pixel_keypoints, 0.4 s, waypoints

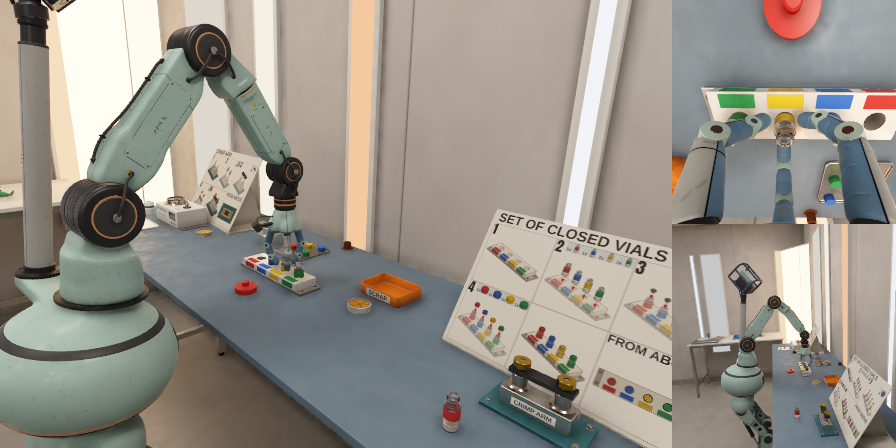R -138 102 1209, -2 96 27, -22 -27 94, 36, tips 0 -26 146, 23 13 147, -23 13 147. Base. Camera 491, 2 -96 -28

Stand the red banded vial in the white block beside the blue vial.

R450471484451541481449530488t500499501i500500500m500500500
